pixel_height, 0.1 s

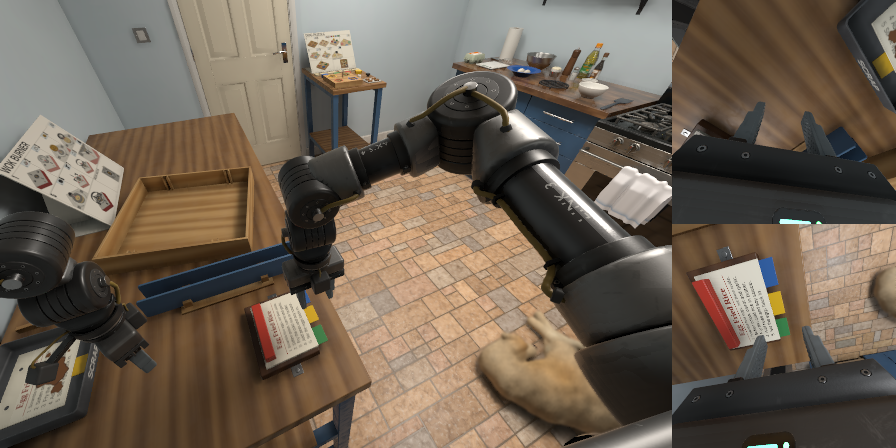R -42 525 341, 0 100 0, 91 0 42, 50. L -371 541 224, 0 100 0, -82 0 57, 52. Base. Camera 658, 0 67 74, 100 0 0

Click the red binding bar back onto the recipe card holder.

R315296133500500500500 L139354117500500500500 B500500500
